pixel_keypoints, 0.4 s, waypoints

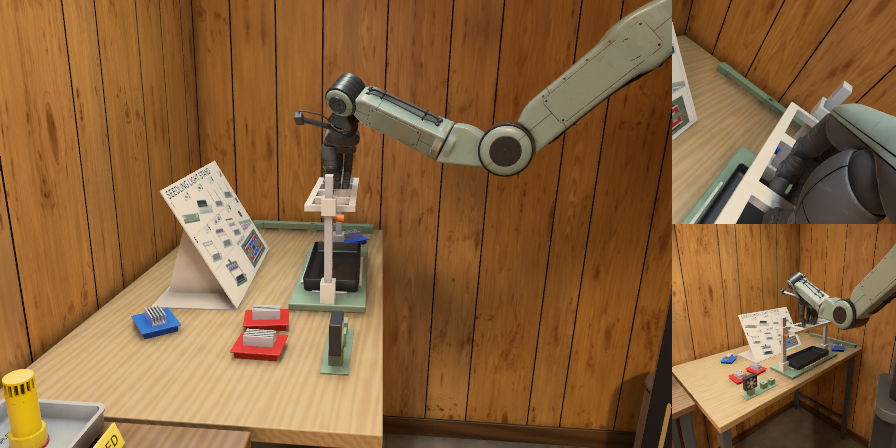R -13 -89 1267, -8 95 29, 2 -29 96, 12, tips 20 41 148, 27 72 150, 5 71 149, -16 70 145. Base. Camera 489, 1 -96 -27

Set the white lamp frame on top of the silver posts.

R497372500493447497494441503t500498500i500501500m500502500r500502501 B500500500
